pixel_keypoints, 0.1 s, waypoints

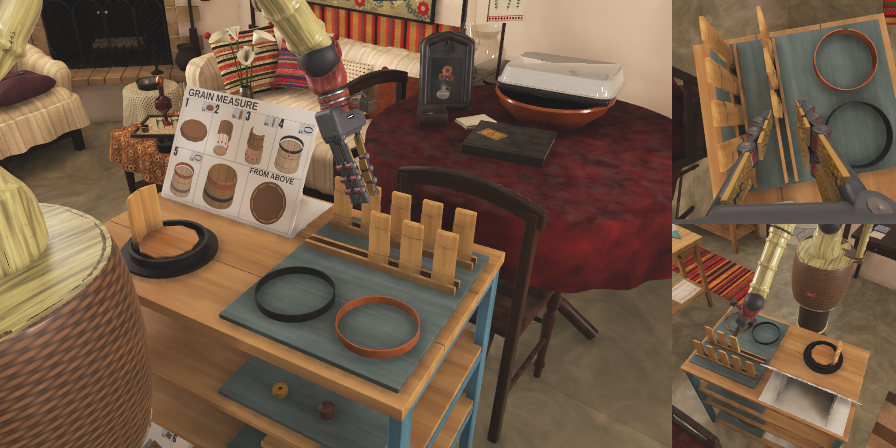R 59 -70 1226, 33 91 25, -62 40 -67, 32. Base. Camera 766, -1 -86 -51

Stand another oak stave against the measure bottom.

R523376498549451502537465500 B500500500
